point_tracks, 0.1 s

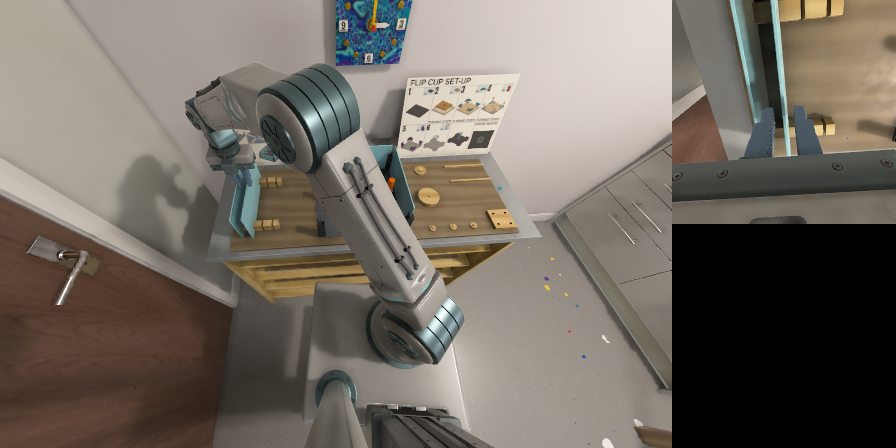R -278 -127 680, 0 52 86, 100 -6 4, 19. Base. Camera 661, 0 -51 -86
0: (227.2, 149.6, 0.577)
1: (237.0, 181.4, 0.679)
2: (250.1, 180.7, 0.680)
base: (0.000, 0.000, 0.000)

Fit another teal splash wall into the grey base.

0: (231.4, 154.2, 0.600)
1: (240.1, 184.2, 0.702)
2: (252.8, 183.5, 0.704)
